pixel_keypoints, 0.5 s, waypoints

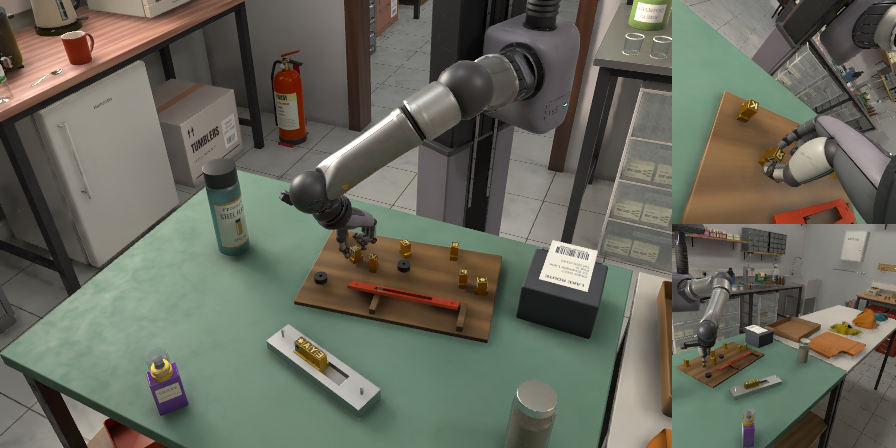R 37 47 1130, 5 81 59, 80 -39 46, 14, tips 13 21 105, 13 58 106, 5 36 62, -8 34 55. Base. Camera 749, -5 -80 -59

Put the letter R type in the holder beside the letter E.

R518458499516539503523533497t500511498i502486498m500500499r500500499 B500500500
